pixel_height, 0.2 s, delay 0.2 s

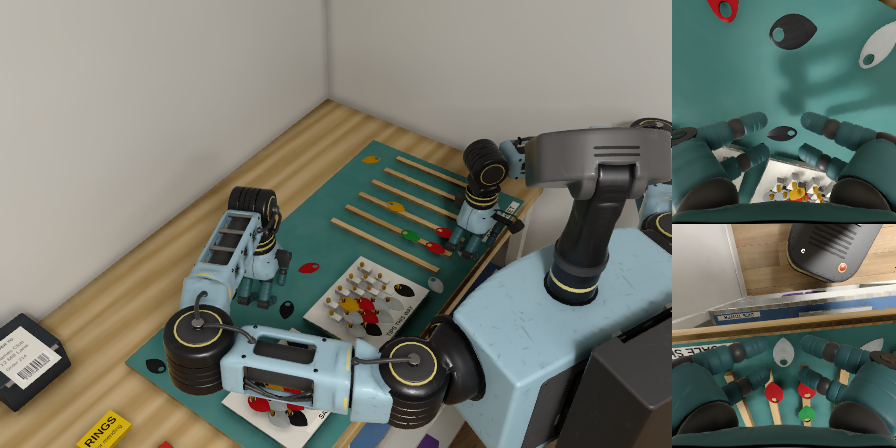R 257 992 958, 3 100 -2, -66 0 -75, 27, tips 19 -22 109, 19 22 109, -19 22 109, -19 -22 109. L -146 982 842, 4 100 -1, 28 0 96, 28, tips 19 22 109, 19 -22 109, -19 -22 109, -19 22 109. Base. Camera 1023, -1 69 72, 100 2 0

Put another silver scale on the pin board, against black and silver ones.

R474250031500500500501t500500500i500500500m500500500r500500500 L251283041500401501499t500500500i500500500m500501500r500499500 B500500500
